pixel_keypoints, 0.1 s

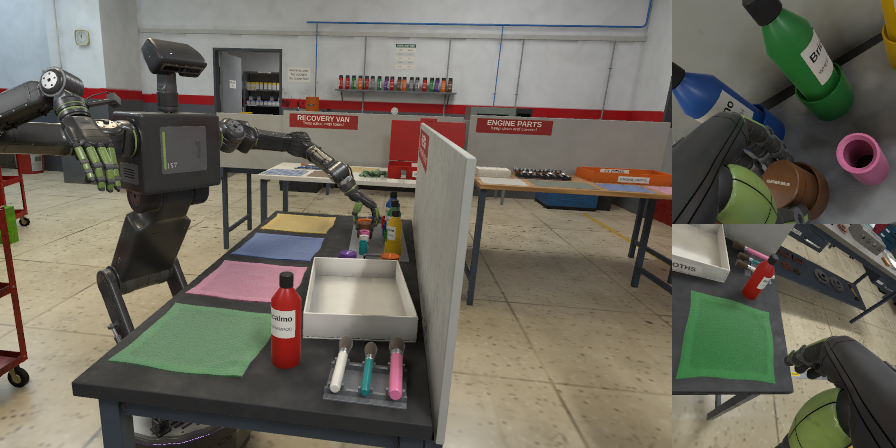R -505 -92 974, -4 97 26, 78 19 -59, 96, tips 15 -12 123, 21 106 124, 4 106 125, -13 107 122, -28 104 102. L 108 8 1671, -3 97 25, -100 -1 -7, 37, tips 15 -19 124, 21 -71 125, 4 -71 125, -12 -66 122, -27 -82 109. Base. Camera 481, 4 -97 -25

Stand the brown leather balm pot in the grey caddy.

R260350500 L530454500521502500535502500t499501500i500499500m500499500r500499500l500498500 B500500500
